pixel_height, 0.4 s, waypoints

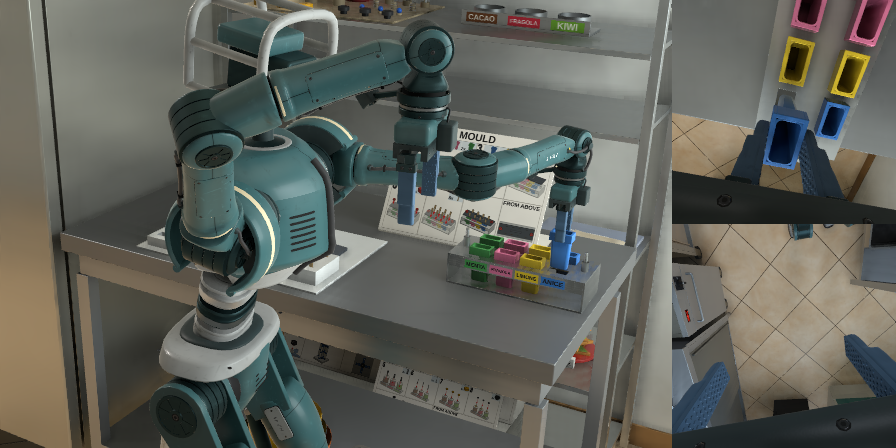R 120 438 1213, 0 100 0, 33 0 94, 110. L 510 767 1928, 0 100 0, 49 0 87, 29. Base. Camera 930, 1 36 93, 100 -2 0

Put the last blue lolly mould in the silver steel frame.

R417200492 L559260099500500500494 B500500500
